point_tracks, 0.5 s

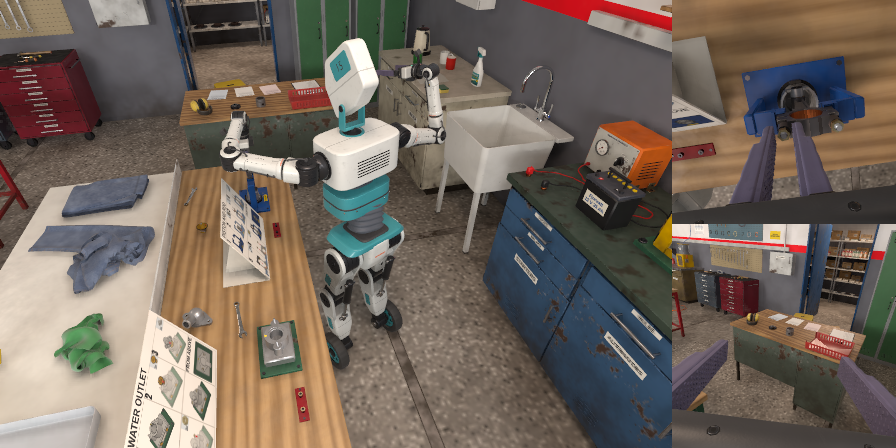R 260 -765 2026, -66 -29 69, 75 -38 55, 128. L -428 -273 1985, 2 78 63, -20 -61 77, 20. Base. Camera 1235, -2 -78 -62
0: (406.2, 69.9, 1.942)
1: (377.1, 71.7, 1.985)
2: (397.2, 66.6, 2.066)
10: (243.2, 144.8, 1.909)
11: (247.0, 164.9, 2.000)
12: (247.3, 169.0, 1.969)
base: (0.000, 0.000, 0.000)

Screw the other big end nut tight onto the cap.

0: (406.1, 69.9, 1.943)
1: (377.1, 71.8, 1.985)
2: (397.2, 66.7, 2.066)
10: (243.1, 144.9, 1.910)
11: (245.9, 166.4, 1.991)
12: (248.4, 167.8, 1.980)
